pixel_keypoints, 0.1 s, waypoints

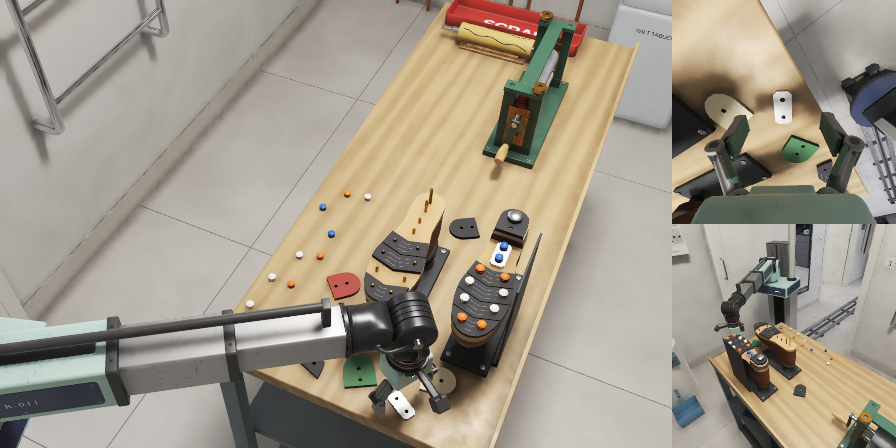R 115 297 1289, 1 66 75, -84 41 -36, 88. Base. Camera 1210, -1 -66 -75

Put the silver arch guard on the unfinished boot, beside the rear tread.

R569711517 B500500500
